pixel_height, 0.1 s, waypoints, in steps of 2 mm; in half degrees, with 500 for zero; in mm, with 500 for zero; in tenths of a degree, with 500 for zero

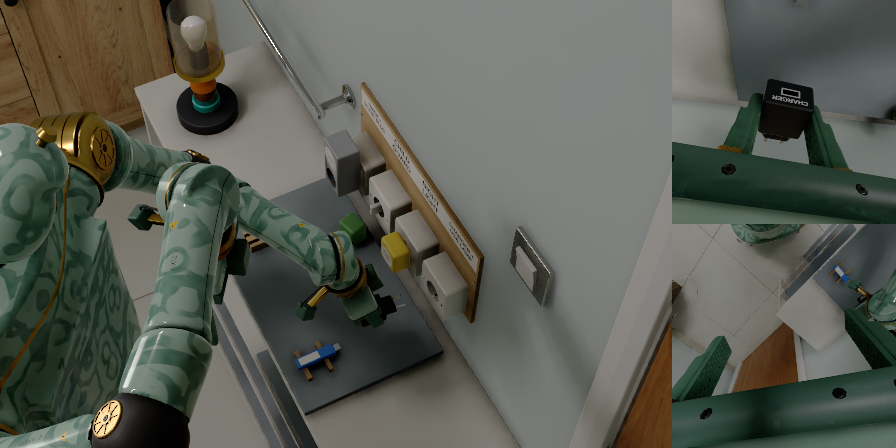R -174 1193 731, 0 100 0, 13 0 99, 110. L 25 1609 957, 30 94 12, -35 -1 94, 39. Base. Camera 2507, -2 82 58, 100 2 0

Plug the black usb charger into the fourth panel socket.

R217294658 L386310484499493499490 B500500500
